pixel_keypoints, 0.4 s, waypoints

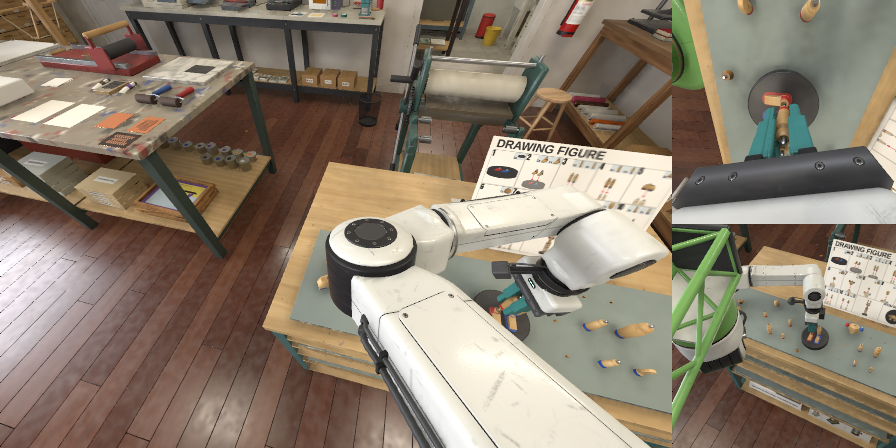R 368 169 488, 1 62 79, -3 -79 62, 17. Base. Camera 1422, 0 -62 -79

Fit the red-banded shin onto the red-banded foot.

R707585529670628533665614512
